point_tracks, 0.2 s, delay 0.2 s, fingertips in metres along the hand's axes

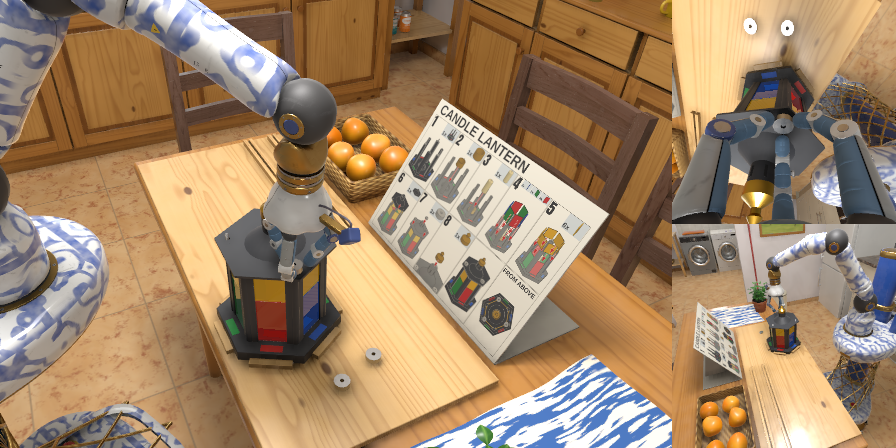R -60 53 834, -9 72 69, -95 15 -29, 26, tips 0 -22 146, 18 10 145, -19 9 146. Base. Camera 763, 3 -79 -61
0: (297.7, 197.1, 0.752)
1: (308.9, 257.2, 0.841)
2: (277.9, 262.5, 0.827)
3 thumb: (0.000, -0.022, 0.146)
4 index: (0.018, 0.010, 0.145)
5 middle: (-0.019, 0.009, 0.146)
base: (0.000, 0.000, 0.000)

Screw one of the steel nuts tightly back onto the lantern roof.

0: (297.2, 194.6, 0.751)
1: (300.4, 247.2, 0.850)
2: (286.0, 269.1, 0.816)
4 index: (0.020, 0.011, 0.146)
5 middle: (-0.019, 0.010, 0.146)
